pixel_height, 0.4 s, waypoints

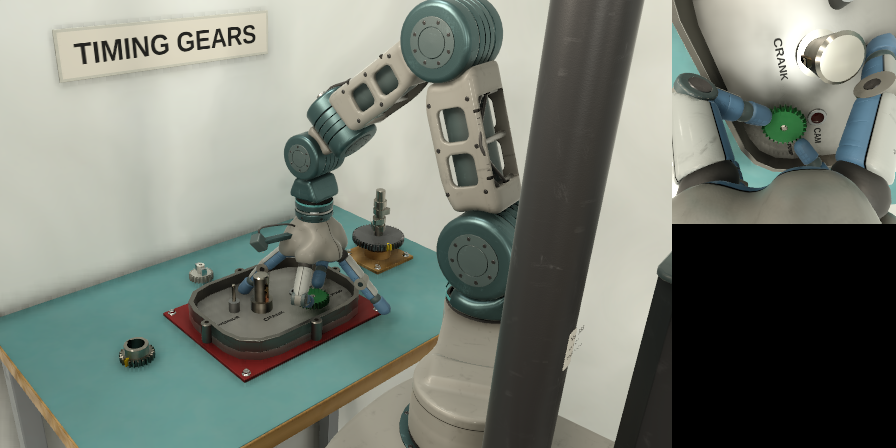R -23 596 963, 0 100 -1, 23 1 97, 44, tips 0 -31 128, 118 0 143, 0 31 128, -119 0 143. Base. Camera 616, 1 42 91, 100 -3 0

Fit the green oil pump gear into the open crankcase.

R312293038501499499506t500497503i501500499m500503502r498500498 B500500500
